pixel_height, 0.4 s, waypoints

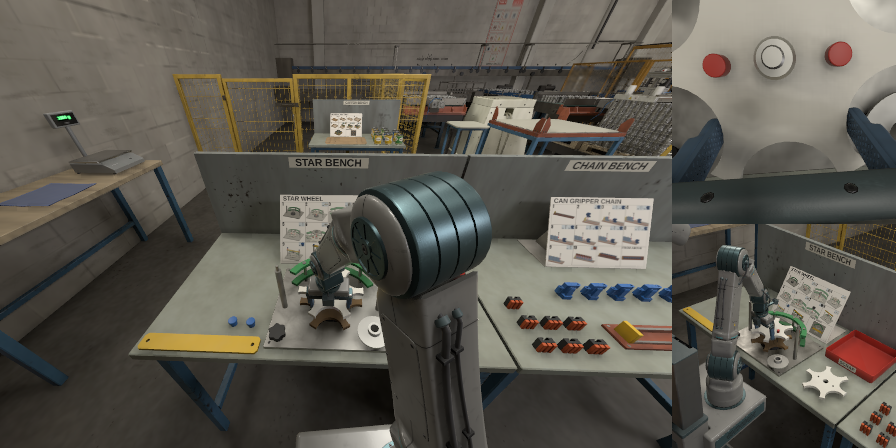R -18 593 441, 1 98 21, 100 0 -4, 101. Base. Camera 688, 0 56 83, 100 0 0

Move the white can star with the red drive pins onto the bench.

R321263257500500500489
